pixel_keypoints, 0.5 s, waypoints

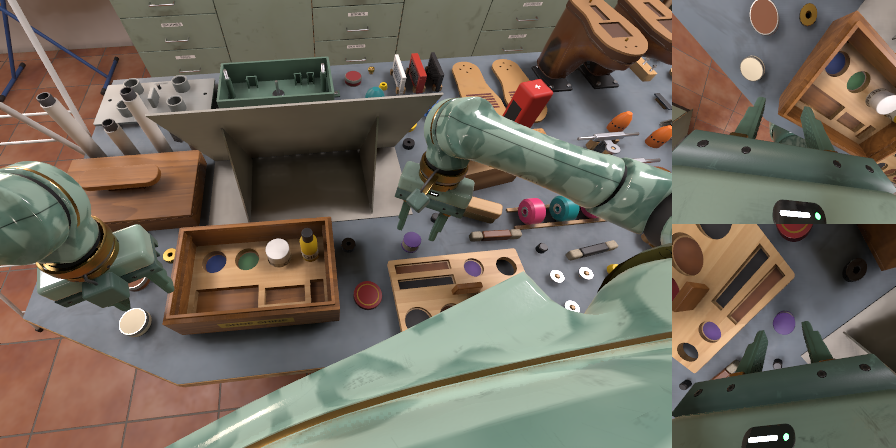R 151 7 594, -8 66 75, -92 -33 19, 49. L -274 98 462, 0 52 85, 90 -37 23, 51. Base. Head -25 60. Camera 570, 0 -51 -86

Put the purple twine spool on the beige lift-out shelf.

R594453540592530536558512535 L255546501 B500500500
